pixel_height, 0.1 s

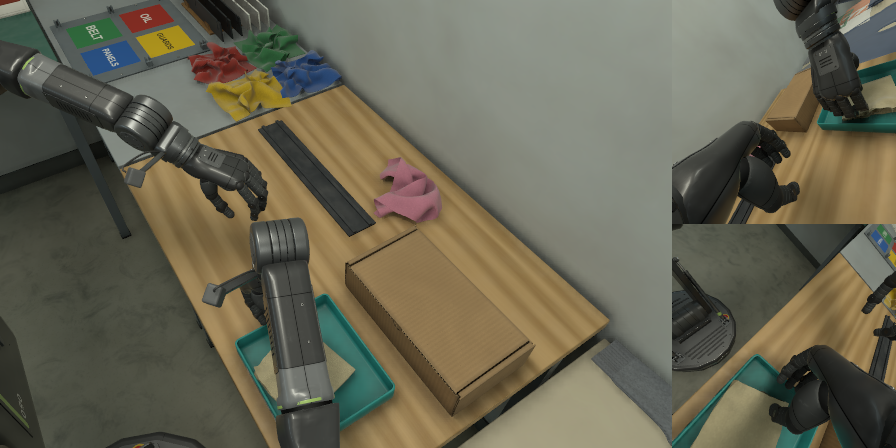R -106 752 435, 22 94 -27, -60 35 71, 28, tips 15 25 124, 21 68 126, 4 68 125, -13 69 122, -27 71 109. L -171 692 626, 22 97 -4, -96 22 19, 34, tips 15 -22 124, 21 -71 126, 4 -72 125, -13 -72 122, -27 -73 109. Base. Camera 841, 0 76 65, 100 0 0

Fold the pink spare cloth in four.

R270316104508506506501t501499500i500500500m500500500r500500500l500501500 L239205151501493501501t500500500i500500500m500500500r500501500l500500500 B500500500
